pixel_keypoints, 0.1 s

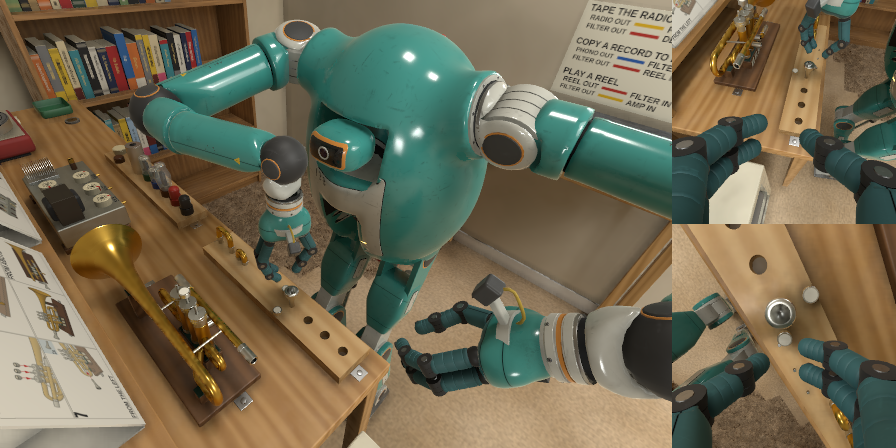R -95 85 687, -7 77 63, -93 17 -31, 23, tips 0 -20 145, 12 19 146, -12 20 147. L 101 141 438, -67 19 72, 56 -51 65, 28, tips 0 21 146, 12 -21 147, -12 -26 147. Base. Camera 1397, 6 -77 -63

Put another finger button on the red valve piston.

R449494507462562507437570505t500500500i500500500m500501500 L683678500588652496574690503t500500500i500500500m500500500 B500500500
